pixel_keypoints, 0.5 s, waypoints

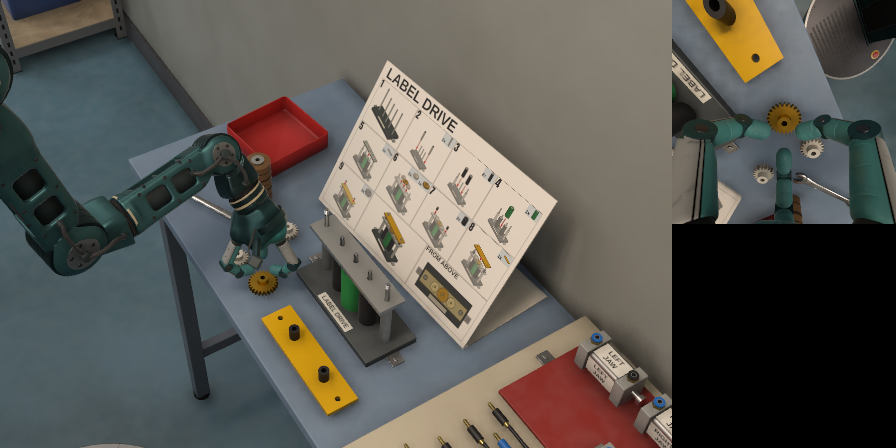R -127 75 1581, -1 68 73, -87 -36 33, 30, tips 0 -25 136, 20 11 136, -19 11 137. Base. Camera 1263, 1 -68 -74

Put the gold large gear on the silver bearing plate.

R422498504437576505414561504t500503500i499499500m499500500 B500500500
